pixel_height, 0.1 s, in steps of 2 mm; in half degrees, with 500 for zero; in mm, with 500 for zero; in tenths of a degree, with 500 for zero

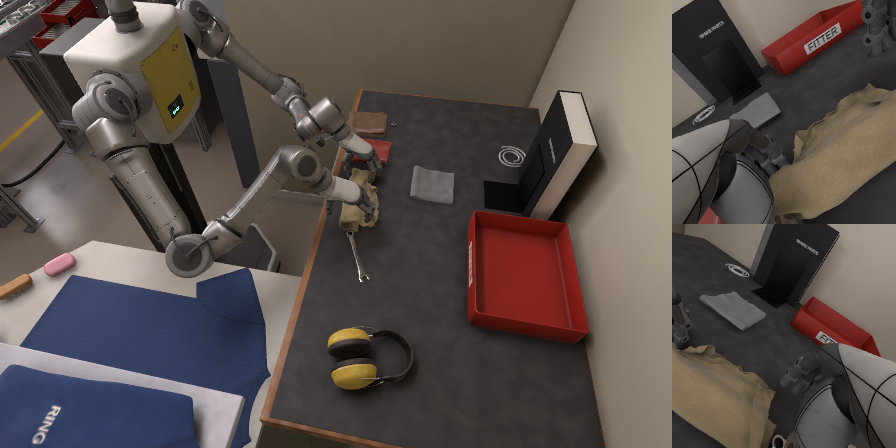R 28 822 701, 4 100 9, 99 -3 -12, 89, tips 10 -2 134, 25 103 136, 6 103 136, -11 104 132. L 68 883 897, 1 100 -9, -97 3 25, 54, tips 13 -19 134, 25 -88 136, 6 -91 135, -11 -90 131. Base. Camera 1820, -1 78 62, 100 1 0

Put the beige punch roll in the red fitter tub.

R348209499t500500500i500500500m500500500r500500500 L359176468500500500514t498512500i500494500m500498500r500498500 B500500500
